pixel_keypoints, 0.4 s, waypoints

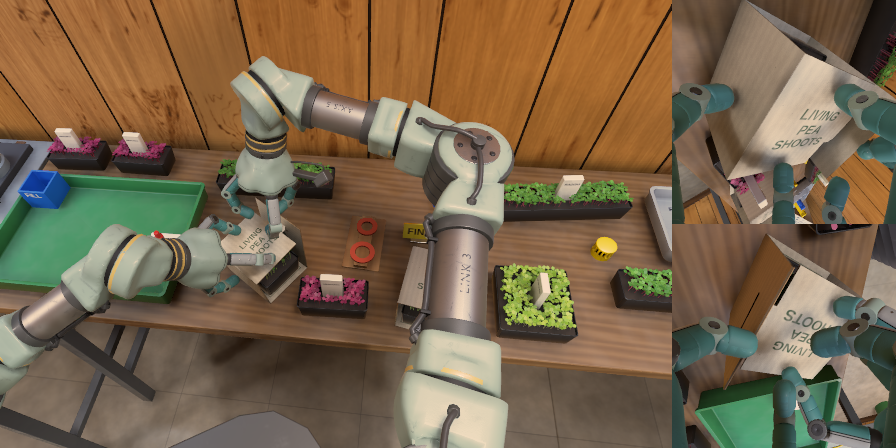R -118 -6 781, -11 71 70, -66 48 -58, 42, tips 0 -29 133, 25 14 133, -25 15 133. L -156 55 787, 47 3 88, -41 -88 25, 82, tips 0 49 146, 42 -24 146, -42 -25 146. Base. Camera 759, -5 -58 -82

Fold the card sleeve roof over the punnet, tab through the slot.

R430411504444482505415509501t500497502i500500500m499499500 L361545508402506506422580508t500500501i500500500m502500501 B500500500
